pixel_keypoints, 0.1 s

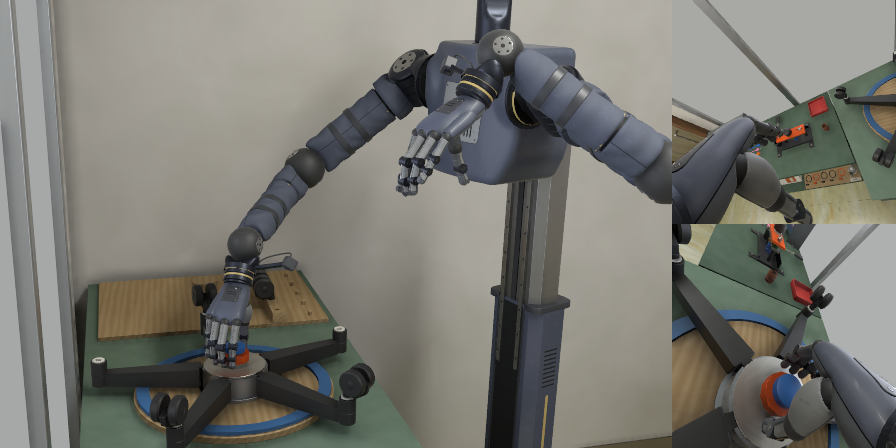R -199 257 1696, -2 96 27, -23 26 -94, 70, tips 14 4 124, 21 90 125, 4 89 125, -12 90 122, -28 92 108. L 153 -66 1321, -2 96 27, 86 -12 50, 96, tips 15 12 123, 21 -106 124, 4 -106 125, -13 -107 122, -28 -104 102. Base. Camera 796, 2 -96 -27

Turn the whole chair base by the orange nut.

R399606500407679497394703503t501506500i500495500m500495500r500495500l500494501 L600321500t500500500 B500500500
